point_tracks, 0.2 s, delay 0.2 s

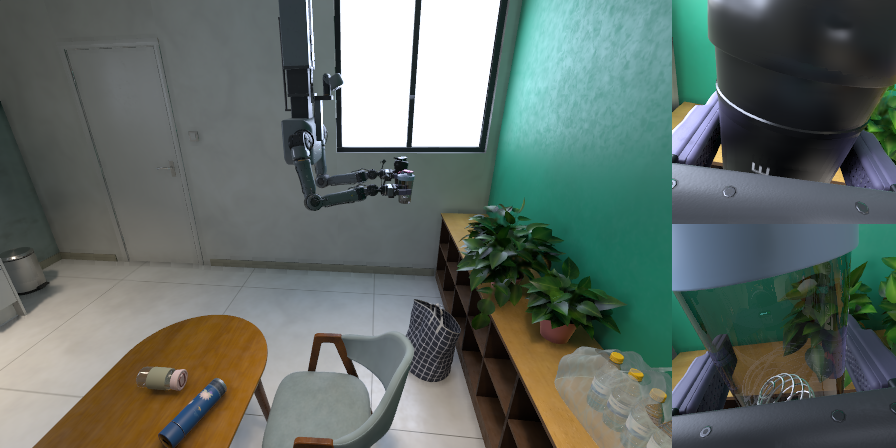R 423 -202 1898, 100 -1 -3, -2 39 -92, 86. L 457 -339 2199, 100 2 -9, -9 38 -92, 88. Base. Camera 1018, -2 -92 -38
0: (386.3, 188.9, 1.902)
1: (405.2, 186.2, 1.947)
2: (408.4, 191.4, 1.849)
10: (384.2, 173.3, 2.210)
11: (402.7, 175.3, 2.150)
12: (401.1, 171.5, 2.249)
base: (0.000, 0.000, 0.000)

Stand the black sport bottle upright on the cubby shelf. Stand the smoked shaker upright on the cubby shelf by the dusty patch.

0: (386.4, 188.9, 1.900)
1: (405.4, 186.3, 1.941)
2: (408.4, 191.1, 1.852)
10: (384.3, 173.3, 2.208)
11: (402.7, 175.1, 2.152)
12: (401.3, 171.7, 2.243)
base: (-0.011, 0.030, 0.050)
